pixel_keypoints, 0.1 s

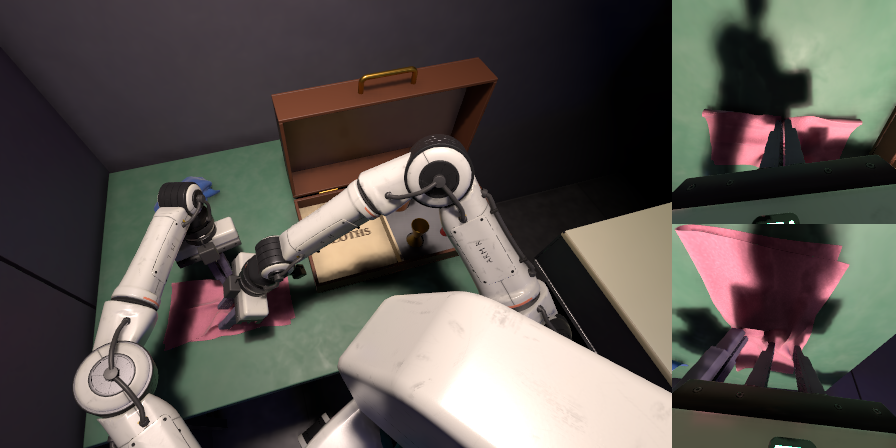R -244 200 747, -54 55 64, 23 82 -52, 34. L -252 135 798, 11 70 71, 90 -37 23, 4. Base. Camera 1584, -1 -53 -85

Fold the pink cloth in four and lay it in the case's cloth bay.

R410602497388617499391656494 L375537506399581506386589504 B500500500
